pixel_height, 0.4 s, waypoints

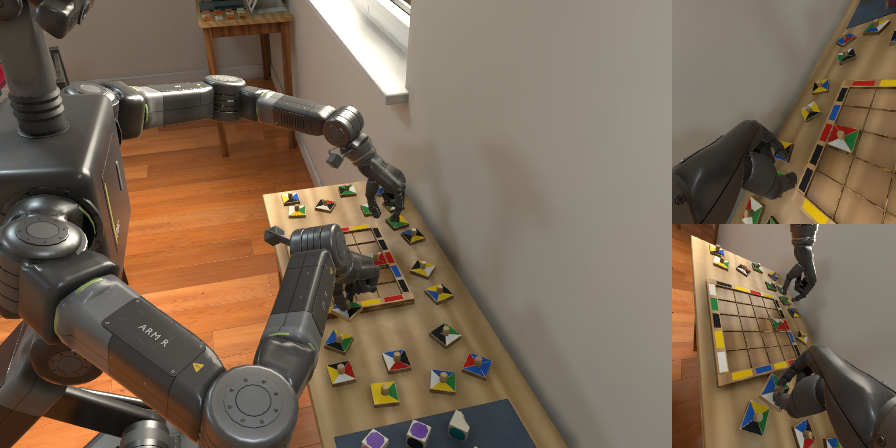R 12 700 732, 0 100 -1, 53 1 85, 1, tips 15 35 125, 16 58 126, 6 44 66, -10 41 58, -21 41 53. L 103 710 1018, 1 100 0, -93 1 36, 12, tips 15 -28 125, 15 -66 125, 7 -44 73, -10 -41 65, -21 -39 59. Base. Camera 781, -1 58 81, 100 1 0

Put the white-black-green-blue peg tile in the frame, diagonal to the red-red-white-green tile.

R347260081501448500499t501508497i501492498m500500498r499501499l500500501 L389198070500467500499t500500500i500500500m500501501r500501500l501500500 B500500500
